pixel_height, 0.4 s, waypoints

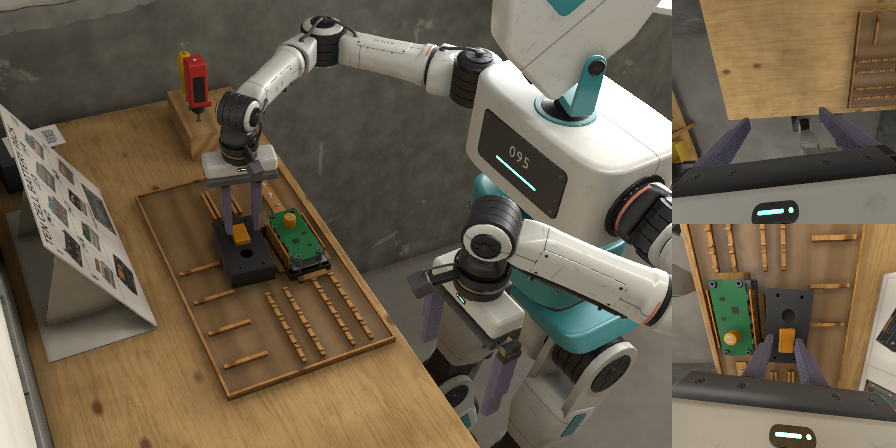R -131 1073 1177, 0 100 0, -96 0 -27, 40. L 208 893 703, 0 100 0, -50 0 86, 128. Base. Camera 1154, 3 67 74, 100 -5 0

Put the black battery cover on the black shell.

R239224079500491501500 L458367261 B500500500
